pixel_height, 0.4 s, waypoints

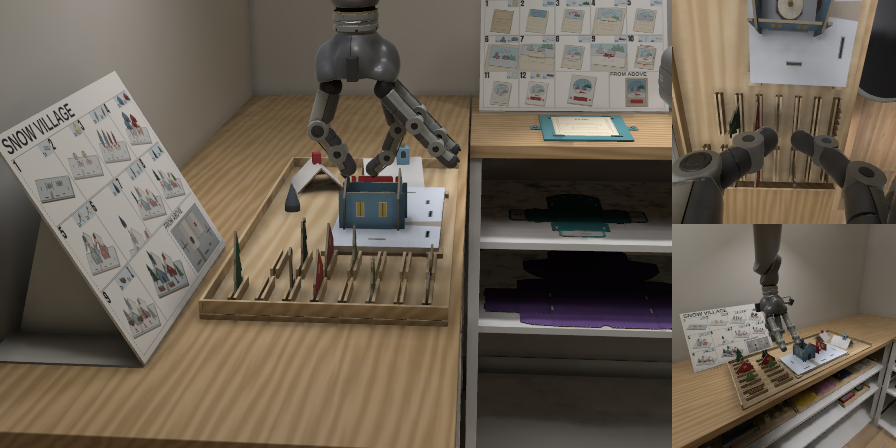R 26 375 1442, 2 100 0, 99 -2 -13, 12, tips 0 -18 175, 30 123 159, 0 17 178, -30 122 159. Base. Camera 531, -1 31 95, 100 2 0

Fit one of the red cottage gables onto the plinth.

R318219114501500506501t500499500i500503497m500500500r500503497 B500500500
